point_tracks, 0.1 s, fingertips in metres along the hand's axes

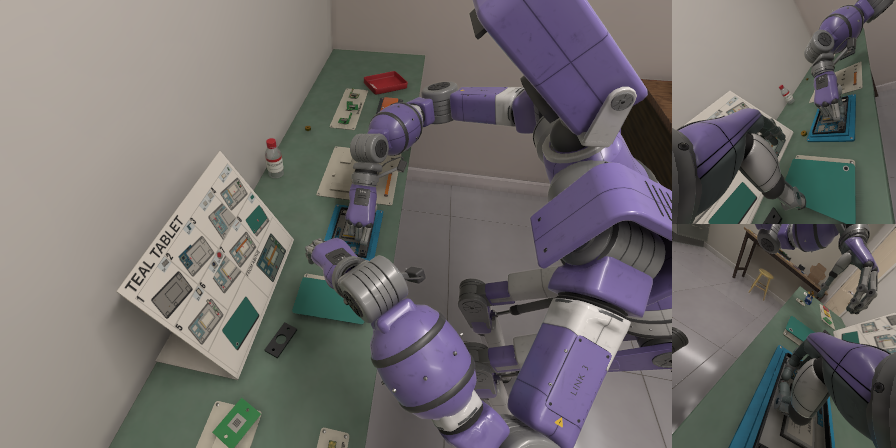R 70 39 945, 1 75 66, -22 65 -73, 0, tips 18 36 106, 19 55 108, 6 44 64, -10 43 56. L -1 99 726, -9 51 85, 45 79 -43, 83, tips 15 3 124, 21 -96 125, 4 -96 125, -12 -96 122. Base. Camera 714, -2 -69 -72
0: (365.8, 200.4, 0.866)
1: (364.2, 236.1, 0.952)
2: (362.8, 241.5, 0.938)
3 thumb: (0.018, 0.036, 0.106)
4 index: (0.019, 0.055, 0.108)
5 middle: (0.006, 0.044, 0.064)
6 ring: (-0.010, 0.043, 0.056)
10: (341.3, 246.1, 0.624)
11: (347.3, 299.1, 0.704)
12: (322.8, 253.0, 0.748)
13 thumb: (0.015, 0.003, 0.124)
14 index: (0.021, -0.096, 0.125)
15 middle: (0.004, -0.096, 0.125)
16 ring: (-0.012, -0.096, 0.122)
base: (0.000, 0.000, 0.000)

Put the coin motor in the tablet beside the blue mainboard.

0: (365.8, 200.6, 0.866)
1: (364.2, 236.0, 0.953)
2: (362.8, 241.9, 0.938)
3 thumb: (0.018, 0.034, 0.106)
4 index: (0.018, 0.057, 0.108)
5 middle: (0.006, 0.044, 0.065)
6 ring: (-0.010, 0.043, 0.057)
10: (341.2, 246.1, 0.624)
11: (347.3, 299.2, 0.704)
12: (322.8, 253.0, 0.748)
16 ring: (-0.013, -0.097, 0.122)
